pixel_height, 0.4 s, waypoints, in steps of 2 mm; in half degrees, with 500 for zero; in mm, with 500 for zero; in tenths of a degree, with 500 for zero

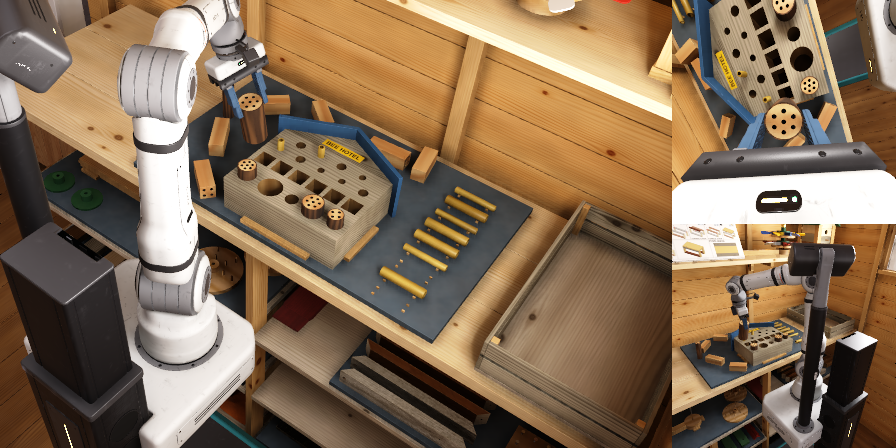R -93 929 1231, 27 96 -3, -75 19 -63, 51. Base. Camera 2049, 6 71 70, 100 -9 0

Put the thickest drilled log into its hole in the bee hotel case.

R268131558483500511490 B500500500
